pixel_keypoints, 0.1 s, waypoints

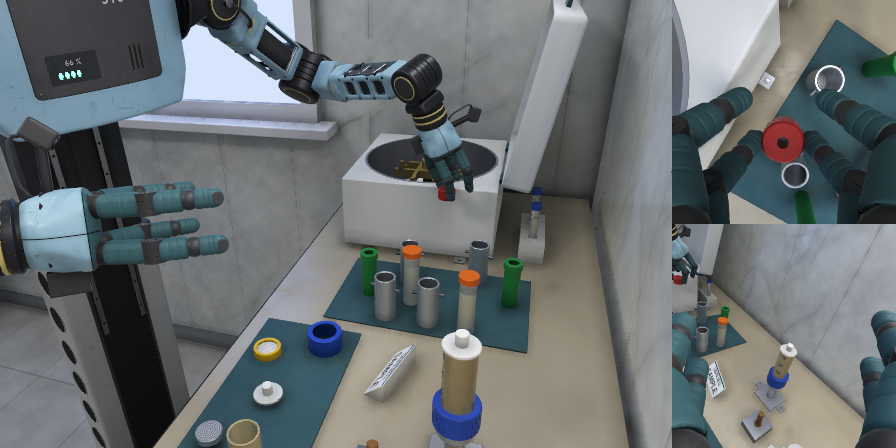R -126 -9 475, 91 -13 39, 41 11 -91, 112, tips 19 -66 131, 19 66 131, -19 66 131, -19 -66 131. L 226 -77 1022, 40 78 48, 21 43 -88, 41, tips 18 28 131, 19 -28 131, -19 -22 135, -19 21 135. Base. Camera 602, -5 -89 -45

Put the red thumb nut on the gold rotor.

R209512500348475500373496500 L581307610603389608595377599i500500500m500512497r500488497 B499500500
